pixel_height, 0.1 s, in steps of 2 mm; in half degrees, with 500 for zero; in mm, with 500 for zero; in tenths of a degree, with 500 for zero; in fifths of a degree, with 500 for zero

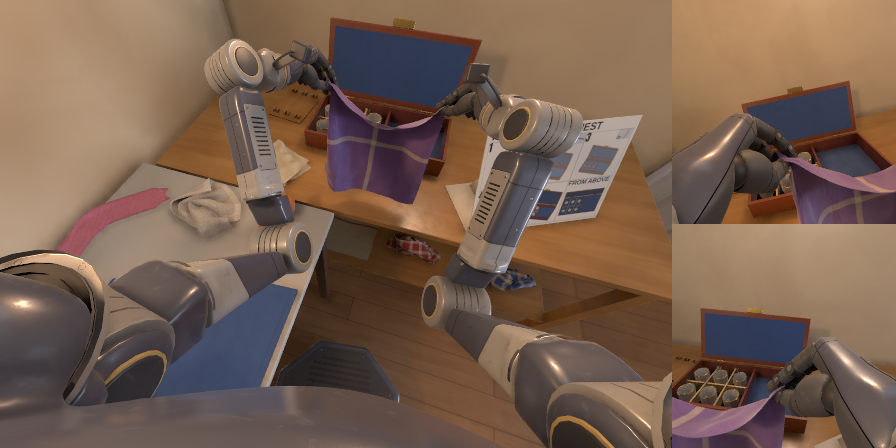R 228 347 490, -40 76 51, 48 -31 82, 0, tips 15 43 125, 27 48 125, 7 50 126, -10 43 56, -22 42 51. L -16 346 563, 55 81 22, -16 36 -92, 0, tips 15 -55 119, 26 -56 126, 4 -46 121, -10 -43 56, -22 -41 51. Base. Head 9 59. Camera 1478, 0 86 52, 100 0 0

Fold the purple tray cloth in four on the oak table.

R443109565500500500501t503530485i492487494m498485491r500500500l500500500 L328088566500501500500t504486492i495516493m501505497r499500500l500500500 B500500500
